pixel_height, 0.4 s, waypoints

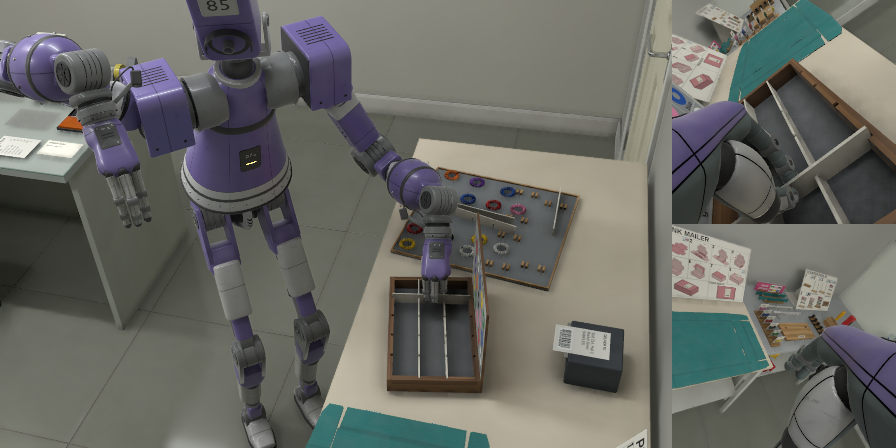R -388 826 1081, 0 100 0, 43 0 -90, 96, tips 15 -12 123, 21 106 124, 4 106 125, -13 107 122. L 146 1348 1340, 1 100 -9, 12 8 99, 0, tips 15 -40 123, 23 -53 125, 6 -52 125, -10 -43 56. Base. Camera 1397, -4 64 77, 100 6 0

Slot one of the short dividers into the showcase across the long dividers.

R133196572500500500500 L430298037500499498500t504469484i496517492m499515491r500500500 B500500500
